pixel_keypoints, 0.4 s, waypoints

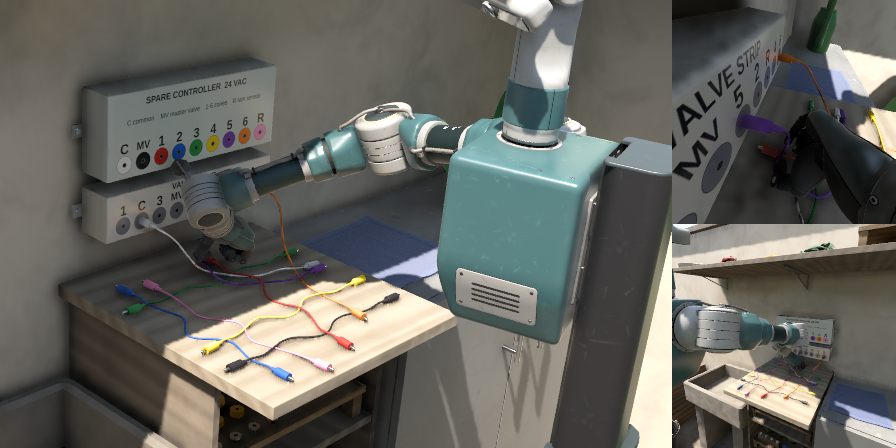R -220 60 2021, -39 66 65, 75 -19 64, 14, tips 17 26 106, 17 65 108, 6 44 74, -10 40 66, -22 39 60. Base. Camera 864, 9 -92 -38

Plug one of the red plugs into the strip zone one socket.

R400484501373550503385546501t500503500i500499500m499500500r500500500l500500500 B500500500
